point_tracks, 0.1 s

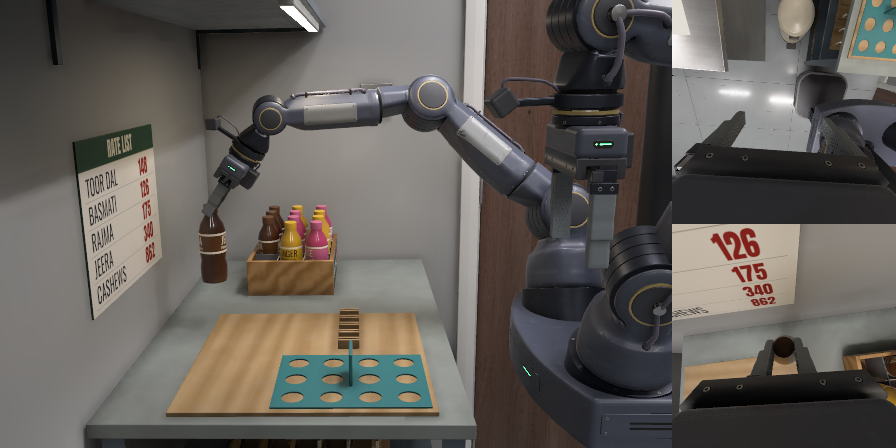R -252 -33 1299, -55 80 23, 9 -22 97, 27. L 253 17 676, 2 97 23, 5 -23 97, 110. Base. Camera 510, -2 -97 -23
0: (241.3, 157.9, 1.270)
1: (207.1, 209.2, 1.276)
2: (213.5, 204.5, 1.322)
10: (583.5, 123.9, 0.649)
11: (558.0, 224.9, 0.739)
12: (597.6, 256.3, 0.613)
base: (0.000, 0.000, 0.000)

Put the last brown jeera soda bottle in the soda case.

0: (250.2, 150.1, 1.317)
1: (218.0, 198.6, 1.334)
2: (224.3, 195.3, 1.370)
10: (583.7, 123.9, 0.649)
11: (558.1, 224.9, 0.739)
12: (597.6, 256.3, 0.613)
